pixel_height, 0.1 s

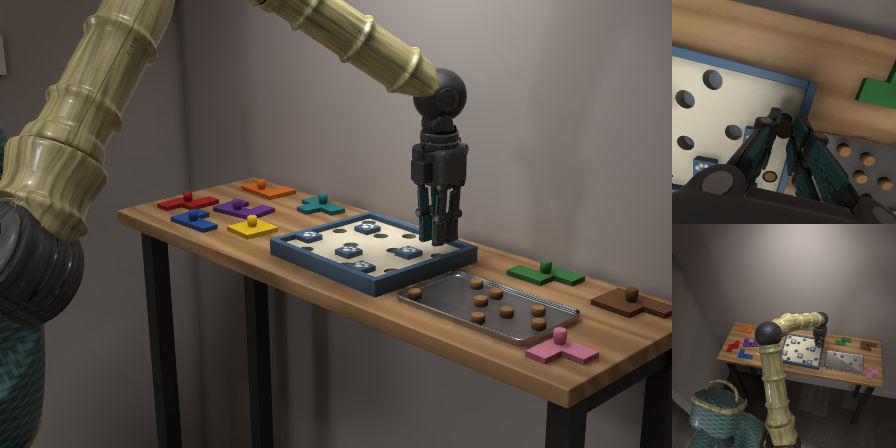R 165 532 1585, 1 100 0, 60 -1 -80, 19. Base. Camera 597, 0 31 95, 100 1 0

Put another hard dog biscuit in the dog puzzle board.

R438237052500500500495 B500500500
